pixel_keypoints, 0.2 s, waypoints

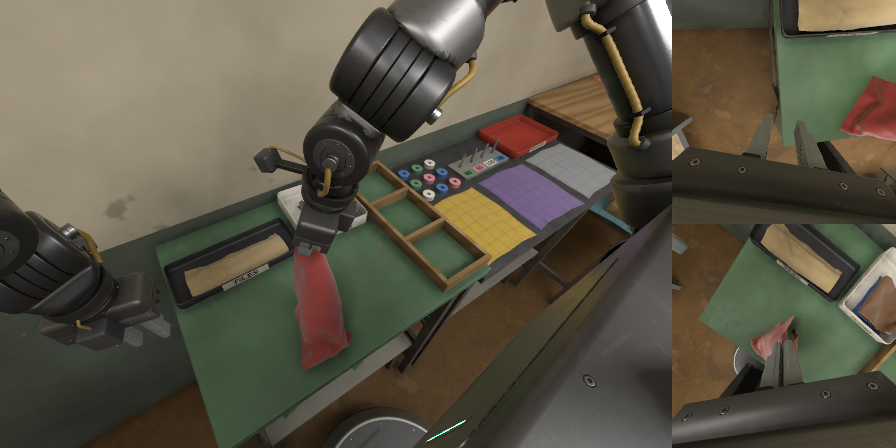R -47 34 477, -28 58 76, 13 -76 63, 2. L -278 162 449, 7 61 79, 95 -28 13, 30. Base. Camera 615, 5 -67 -74

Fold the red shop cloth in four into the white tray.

R496463552476542543479529537 L262607509
